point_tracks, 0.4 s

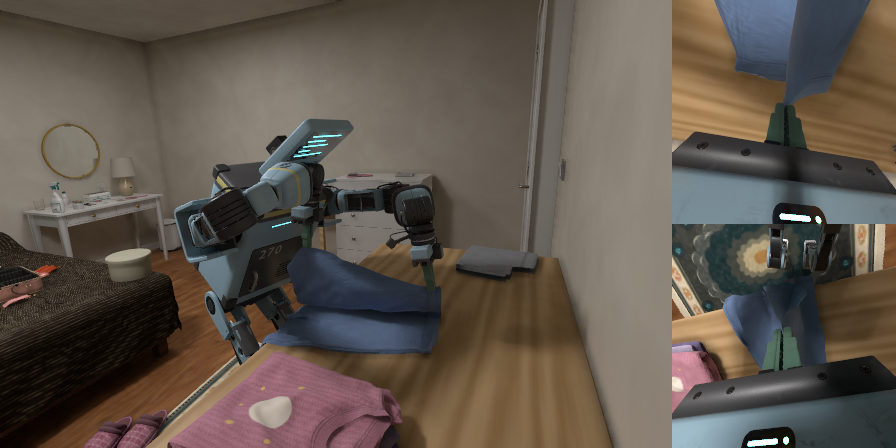R -87 58 1123, -5 96 29, 43 -24 87, 2. L 256 166 1000, 21 96 16, 42 -24 88, 3. Base. Camera 1333, -4 -97 -24
0: (307.2, 203.6, 1.088)
1: (304.4, 243.2, 1.114)
2: (308.0, 241.1, 1.133)
10: (422.4, 242.0, 0.981)
11: (430.9, 282.9, 1.011)
12: (429.2, 286.2, 0.990)
base: (0.000, 0.000, 0.000)

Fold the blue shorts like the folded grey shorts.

0: (307.5, 203.4, 1.090)
1: (304.7, 242.9, 1.115)
2: (308.0, 241.0, 1.133)
10: (422.5, 241.8, 0.982)
11: (431.0, 282.9, 1.010)
12: (429.5, 285.8, 0.992)
